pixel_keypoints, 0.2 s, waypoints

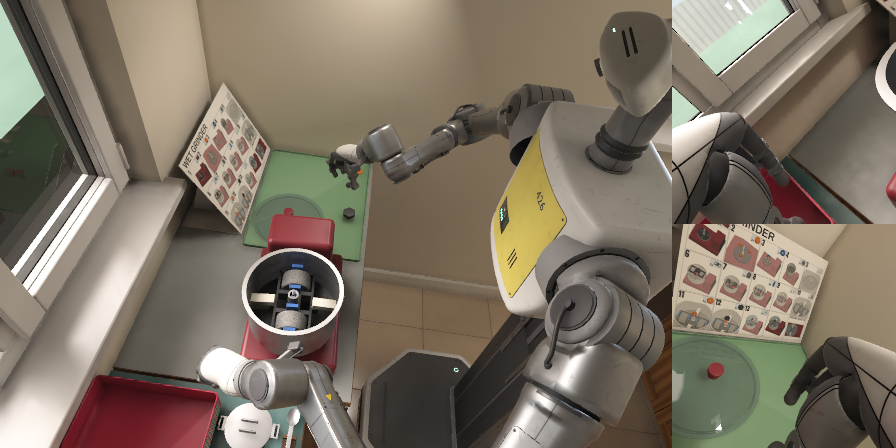R 16 -124 1275, -9 65 75, -66 -60 45, 24, tips 15 22 122, 17 77 124, 7 47 80, -11 43 72. L -229 311 897, -23 57 79, 86 49 -10, 19, tips 15 -26 134, 16 -76 135, 7 -46 80, -11 -44 71. Base. Camera 1101, 8 -65 -76

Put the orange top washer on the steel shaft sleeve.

R515375545513427543507416542t500504500i501495499m500499499r500500499 L389697500396735500378717500t500501500i500500500m500500500r500500500 B500500500
